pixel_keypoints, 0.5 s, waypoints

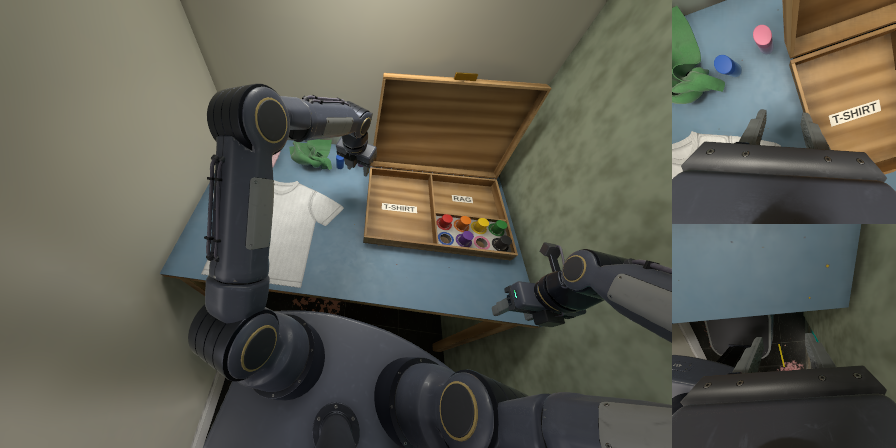R 399 199 566, 0 54 84, 99 12 -8, 60. L 72 -181 823, 14 33 93, 86 43 -28, 50. Base. Head 17 57. Camera 705, 0 -54 -84

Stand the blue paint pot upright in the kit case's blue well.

L500360573513399566496389562
